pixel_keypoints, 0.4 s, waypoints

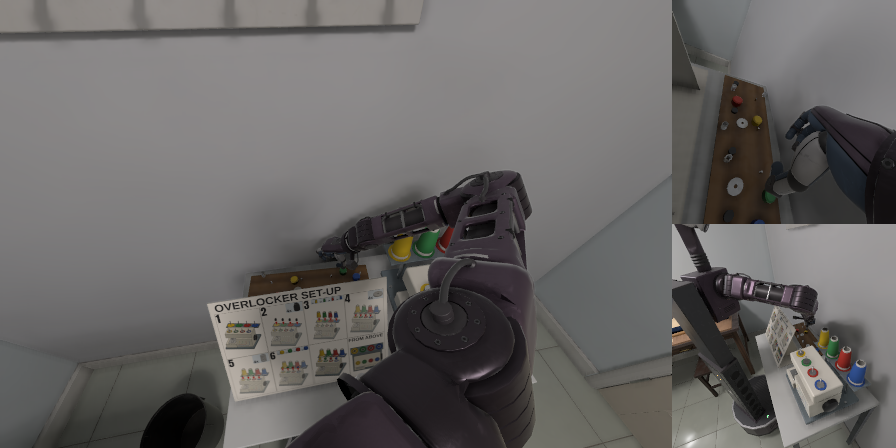R -15 124 702, -4 72 69, -88 -36 32, 22, tips 14 15 90, 13 64 92, 6 37 62, -8 34 55, -18 33 50. Base. Head -45 46. Camera 753, 0 -69 -72

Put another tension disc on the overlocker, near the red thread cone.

R456562602465593601453588592t500500500i500500500m500500499r500500499l500500500 B500500500 E501500
